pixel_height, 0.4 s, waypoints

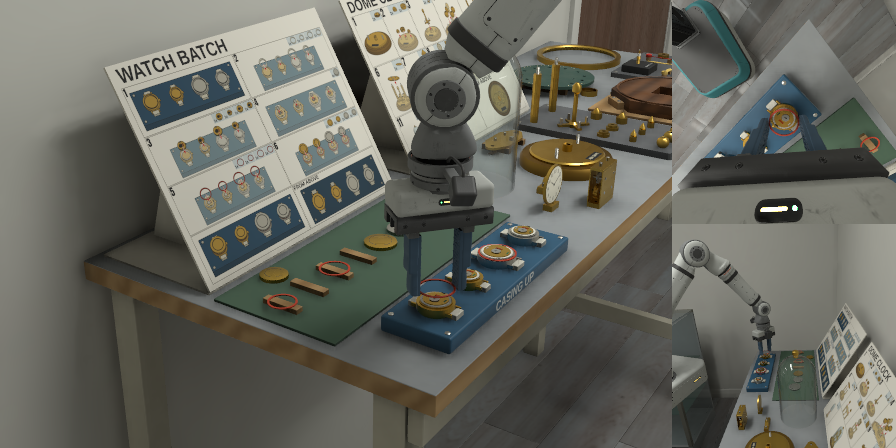R 110 506 958, 1 100 0, -97 1 -25, 44. Camera 565, 0 41 91, 100 1 0

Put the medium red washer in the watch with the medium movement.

R435285052496500498495
